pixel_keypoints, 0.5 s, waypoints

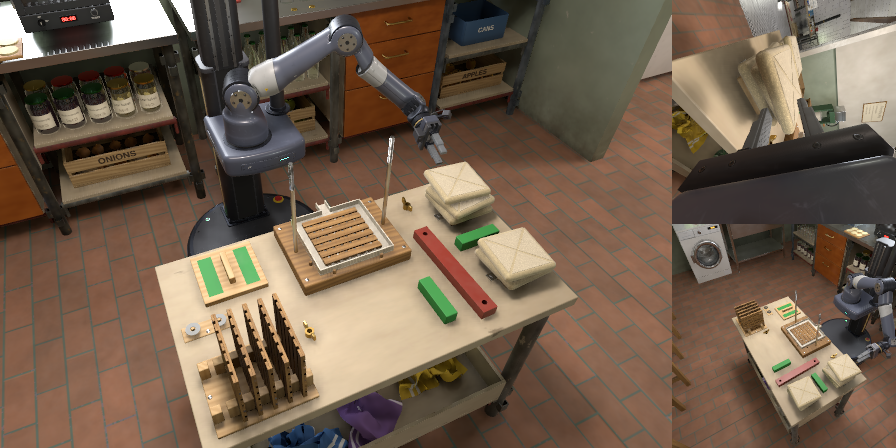R 326 -214 1566, 31 82 -48, 10 -53 -84, 40. Base. Camera 1055, 1 -71 -70

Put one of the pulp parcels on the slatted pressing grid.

R592374490605425489610406489 B500500500
